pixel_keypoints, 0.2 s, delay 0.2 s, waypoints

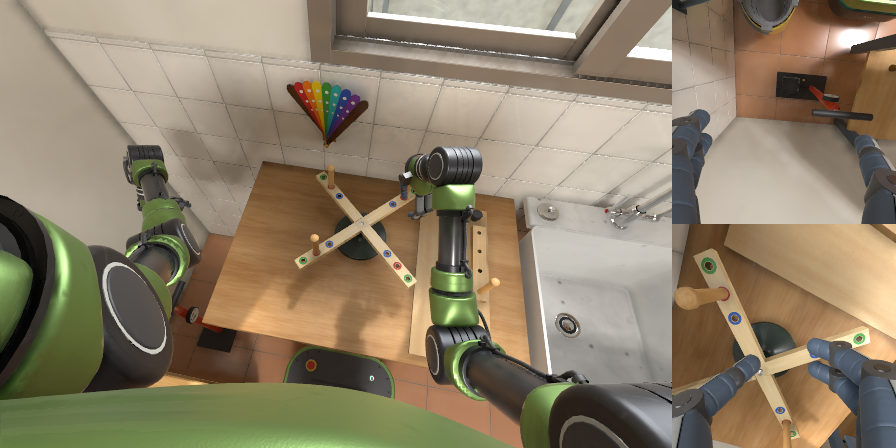R 192 -54 792, 0 49 87, 35 81 -46, 42, tips 0 -30 145, 12 29 147, -12 29 147. L -505 -2 955, 0 47 88, -19 87 -46, 126, tips 0 75 145, 12 -74 147, -12 -74 147. Camera 908, 0 -47 -88

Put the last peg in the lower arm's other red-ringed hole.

R639483471616501480623538473t500500500i500500500m500499499 L319468500328529500348469500
